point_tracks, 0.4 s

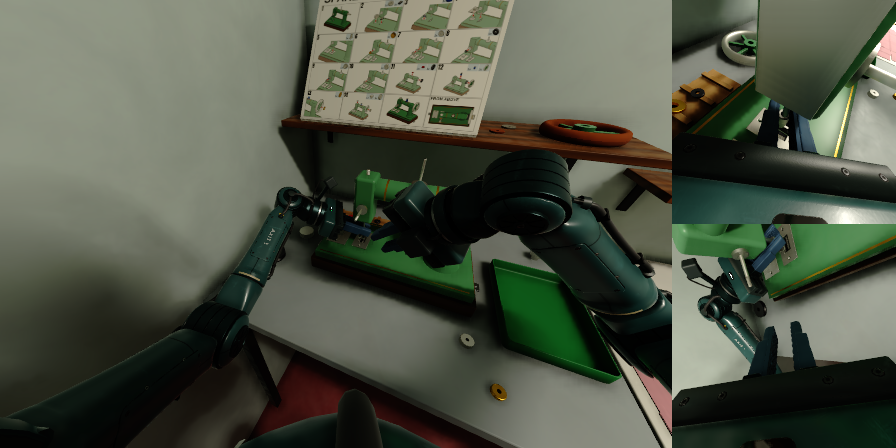R 83 28 386, -42 27 87, 68 73 10, 18. L 77 14 590, 92 31 22, -1 59 -81, 12. Base. Head 4 36. Camera 1253, 0 -80 -59
0: (440.8, 219.8, 0.282)
1: (375.8, 231.3, 0.384)
2: (390.1, 247.1, 0.388)
10: (321.5, 213.7, 0.563)
11: (364.8, 232.2, 0.577)
12: (363.6, 224.8, 0.602)
base: (0.000, 0.000, 0.000)
head: (0.072, 0.633)

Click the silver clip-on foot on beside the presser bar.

0: (400.4, 229.7, 0.301)
1: (354.4, 222.9, 0.412)
2: (369.6, 249.3, 0.415)
10: (321.0, 211.6, 0.558)
11: (364.7, 228.5, 0.576)
12: (364.0, 223.7, 0.592)
